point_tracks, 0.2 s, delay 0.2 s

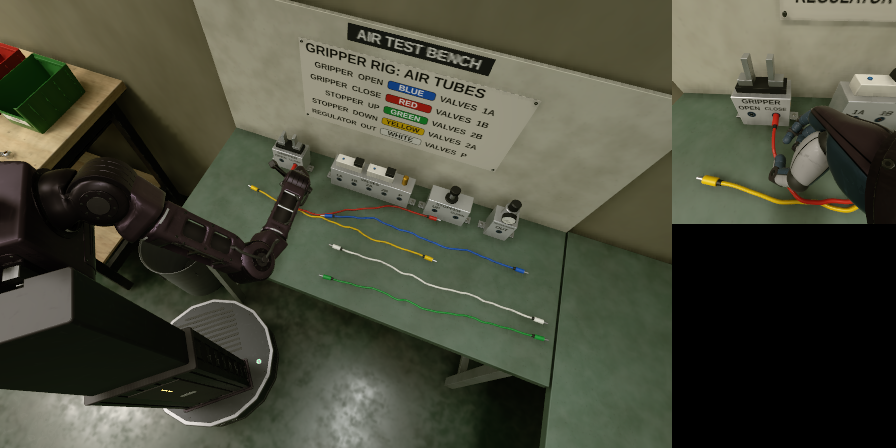R -155 -140 1160, -57 18 80, 60 -58 55, 9, tips 14 24 90, 15 55 92, 6 37 62, -9 34 55, -18 33 50. Base. Camera 1046, 1 -46 -89
0: (305.3, 167.7, 1.064)
1: (283.2, 181.3, 1.152)
2: (289.3, 176.7, 1.168)
3: (0.014, 0.024, 0.090)
4: (0.015, 0.055, 0.092)
5: (0.006, 0.037, 0.062)
6: (-0.009, 0.034, 0.055)
7: (-0.018, 0.033, 0.050)
base: (0.000, 0.000, 0.000)

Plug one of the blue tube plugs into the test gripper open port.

0: (306.0, 165.7, 1.056)
1: (286.5, 184.8, 1.145)
2: (290.7, 178.4, 1.160)
4: (0.014, 0.054, 0.092)
